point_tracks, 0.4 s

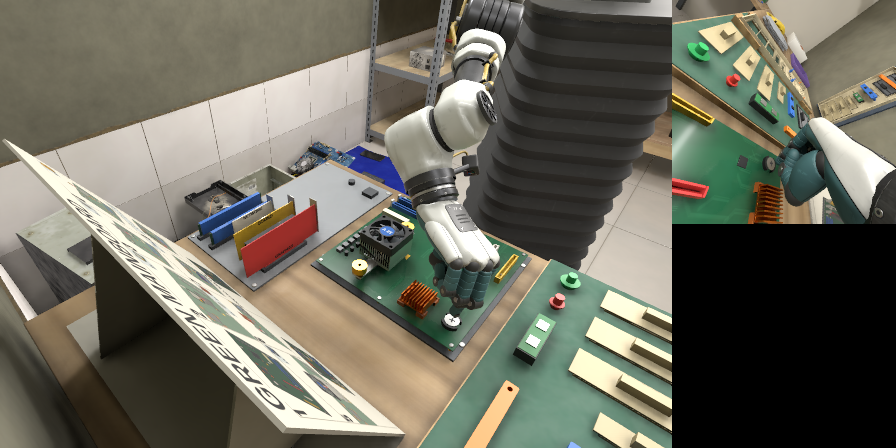R 154 109 523, -13 94 32, 58 34 -74, 0, tips 21 44 81, 18 48 125, 6 43 74, -10 40 66, -23 39 60. Base. Camera 441, 1 -78 -62
0: (475.6, 220.0, 0.485)
1: (446.9, 302.6, 0.531)
2: (459.0, 310.2, 0.516)
3: (0.021, 0.044, 0.081)
4: (0.018, 0.048, 0.125)
5: (0.006, 0.043, 0.074)
6: (-0.010, 0.040, 0.066)
7: (-0.023, 0.039, 0.060)
base: (0.000, 0.000, 0.000)

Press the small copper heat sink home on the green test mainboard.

0: (455.2, 201.1, 0.493)
1: (428.7, 284.1, 0.538)
2: (440.2, 291.0, 0.524)
4: (0.017, 0.049, 0.125)
5: (0.006, 0.043, 0.075)
